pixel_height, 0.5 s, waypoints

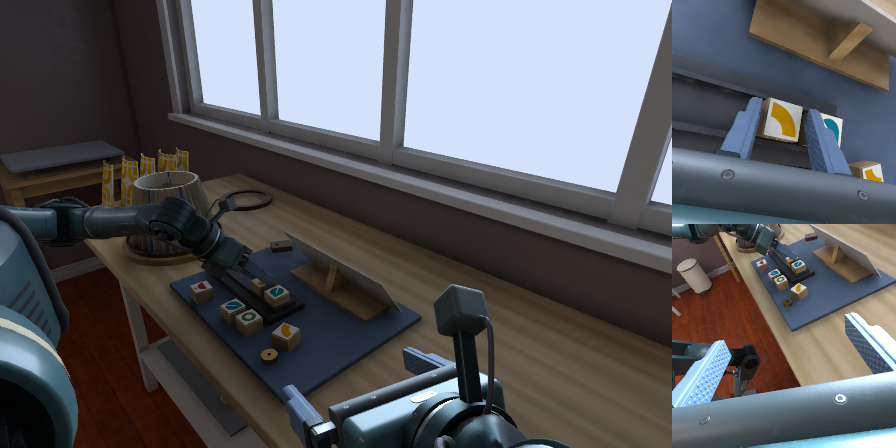R 19 278 280, -39 40 83, 91 2 42, 110. L -150 437 716, 63 73 28, 63 -26 -73, 42. Base. Camera 502, 0 41 91, 100 0 0

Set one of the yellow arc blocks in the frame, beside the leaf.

L263277067493500494500 B500500500
